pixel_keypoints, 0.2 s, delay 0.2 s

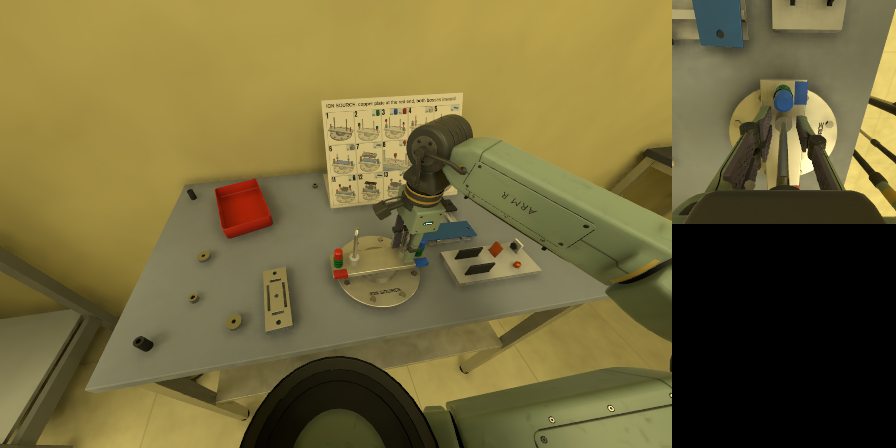R 154 54 515, 1 70 71, 17 70 -69, 32. Base. Head 2 45. Camera 1329, 0 -70 -71

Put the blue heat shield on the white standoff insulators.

R590433400566483448584532383 B500500500
